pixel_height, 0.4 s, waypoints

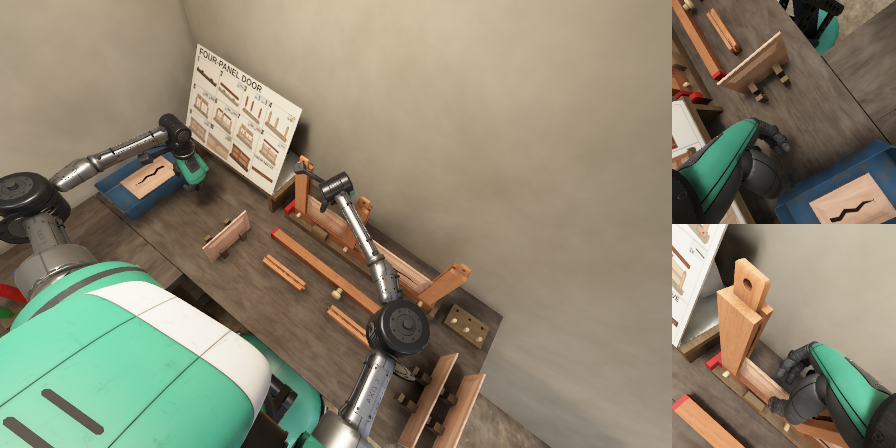R 63 755 494, -17 98 -7, 43 14 89, 28, tips 17 21 124, 24 65 124, 3 63 123, -10 40 66, -22 39 60. L -393 809 586, -54 78 31, -62 -62 47, 29, tips 15 -25 124, 23 -69 125, 6 -69 124, -10 -40 66, -21 -39 59. Base. Camera 964, 10 87 49, 99 -12 0

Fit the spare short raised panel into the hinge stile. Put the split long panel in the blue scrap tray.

R314213246506467502504t498502500i500504501m503507502r500500500l500500500 L206193167501487493502t500502501i500499501m500499501r500500500l500500501 B500500500
